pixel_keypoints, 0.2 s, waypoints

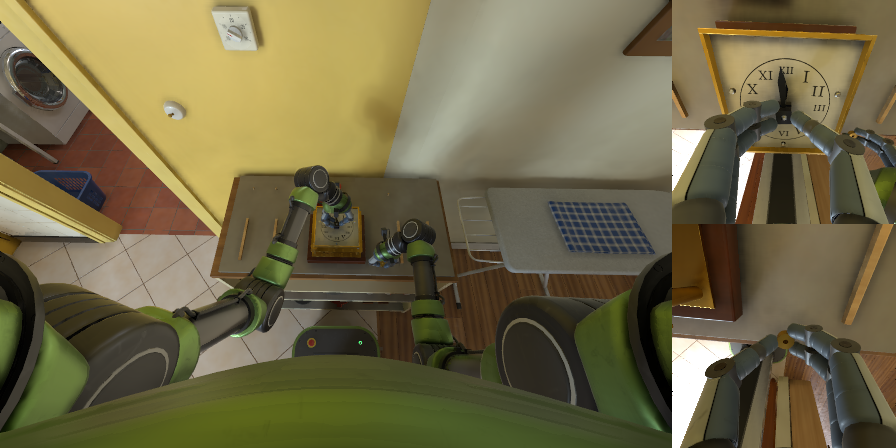R 167 142 929, 0 46 89, 98 -16 8, 10, tips 0 -14 145, 12 12 147, -12 12 147. L 3 -6 892, 0 49 87, 100 7 -4, 13, tips 0 16 145, 12 -14 146, -12 -14 146. Base. Head 0 63. Camera 953, 0 -45 -89

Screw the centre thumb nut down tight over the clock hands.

R551540500542558501547556500t500505498i500495498m500495498 L500463483503493486496492485t500497499i500501500m500503499 B500500500
